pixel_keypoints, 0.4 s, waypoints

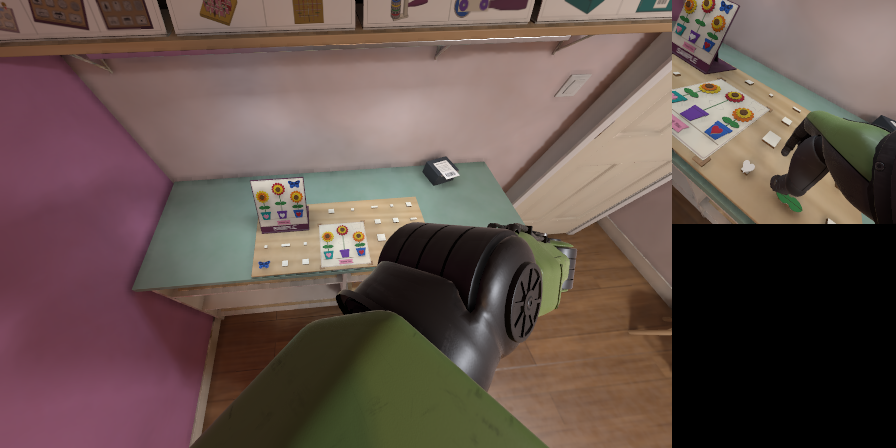R 249 84 897, -22 55 80, -28 -83 49, 20, tips 15 22 125, 15 71 126, 6 44 74, -10 40 66. Base. Head -46 57. Camera 867, 0 -54 -84

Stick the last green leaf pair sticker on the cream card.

R589517521571544515568531515t500500500i500500500m500500499r500500499 B500500500
